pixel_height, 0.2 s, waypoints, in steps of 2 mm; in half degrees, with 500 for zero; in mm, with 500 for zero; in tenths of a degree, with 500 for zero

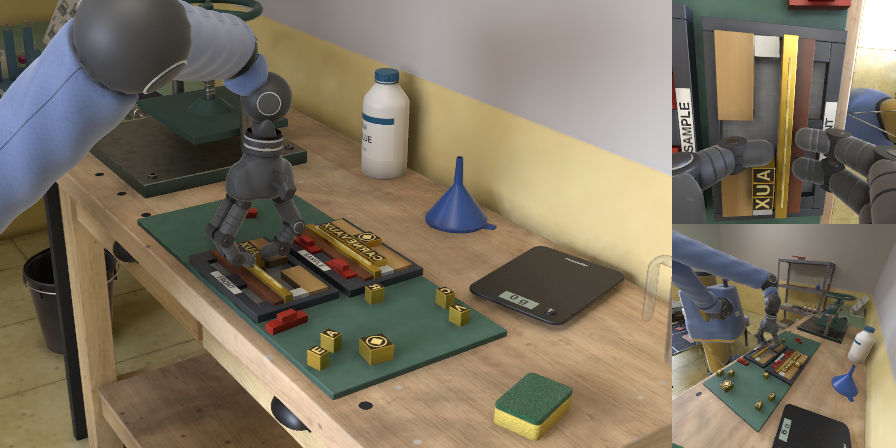R -122 698 1387, -8 99 -7, -84 -11 -53, 18, tips 0 -21 158, 15 20 160, -15 19 159. Base. Camera 1626, 0 42 91, 100 -1 0

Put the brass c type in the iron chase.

R281254471501501499502t500499500i500501500m500502501 B500500500
